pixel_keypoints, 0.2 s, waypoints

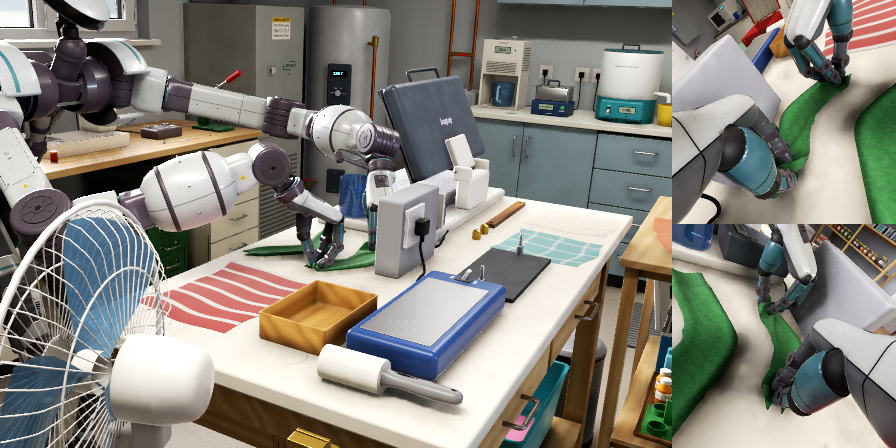R -38 77 1569, -3 96 29, 96 -6 28, 0, tips 22 47 154, 31 63 155, 6 60 154. L 93 43 1700, -4 96 26, -15 -26 95, 5, tips 21 -41 154, 30 -68 155, 6 -65 155. Base. Camera 1417, 4 -96 -28

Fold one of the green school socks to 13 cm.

R483475501477554501486553501t503533486i497479490m501491495 L541456500538528498539531502t501488500i500507499m500504500 B500500500
